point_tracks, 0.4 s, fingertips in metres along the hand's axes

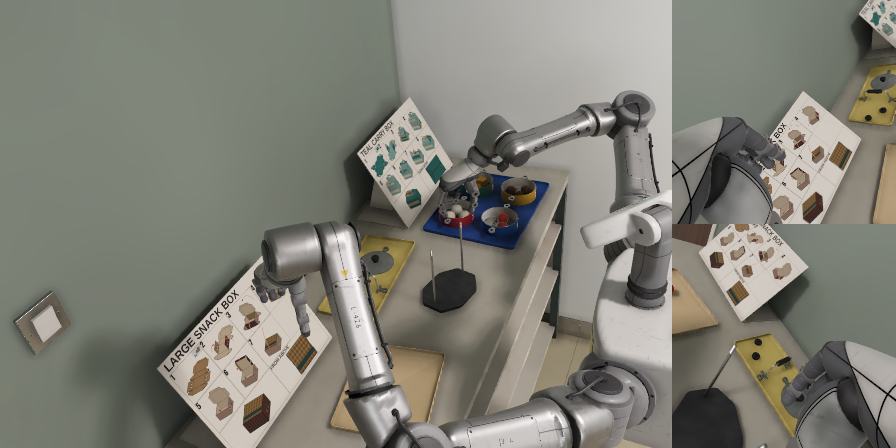R 325 -35 1650, 16 81 57, -99 15 7, 34, tips 13 16 135, 16 85 136, 6 47 80, -11 43 71. L -79 153 1118, 15 81 57, 52 42 -74, 104, tips 9 10 133, 25 -112 135, 7 -113 135, -11 -113 131. Base. Camera 1995, -15 -81 -56
0: (455.0, 171.5, 1.582)
1: (467.3, 208.4, 1.649)
2: (446.9, 211.4, 1.652)
3 thumb: (0.013, 0.016, 0.135)
4 index: (0.016, 0.085, 0.136)
5 middle: (0.006, 0.047, 0.080)
6 ring: (-0.011, 0.043, 0.071)
10: (277.5, 256.2, 1.050)
11: (308.0, 326.5, 1.072)
12: (275.9, 290.6, 1.164)
13 thumb: (0.009, 0.010, 0.133)
14 index: (0.025, -0.112, 0.135)
15 middle: (0.007, -0.113, 0.135)
16 ring: (-0.011, -0.113, 0.131)
base: (0.000, 0.000, 0.000)

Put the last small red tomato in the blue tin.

0: (435.5, 192.9, 1.517)
1: (448.0, 229.2, 1.589)
2: (428.5, 235.2, 1.581)
10: (277.4, 256.2, 1.050)
11: (307.9, 326.5, 1.073)
12: (275.8, 290.5, 1.164)
